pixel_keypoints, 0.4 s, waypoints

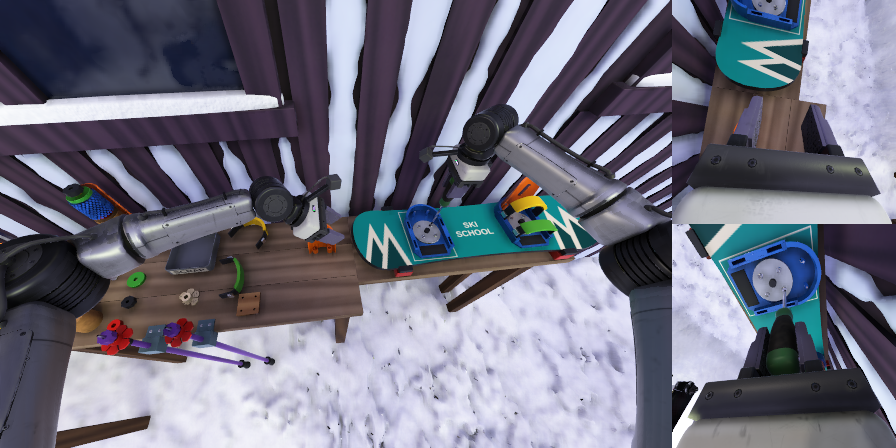R 309 -94 597, 0 57 82, -2 -82 57, 29. L -5 10 547, 70 34 62, 11 81 -57, 50. Base. Head -6 55. Camera 661, 0 -57 -82

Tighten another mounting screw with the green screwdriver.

R638389502619449519612443485 L456476500 B500500500
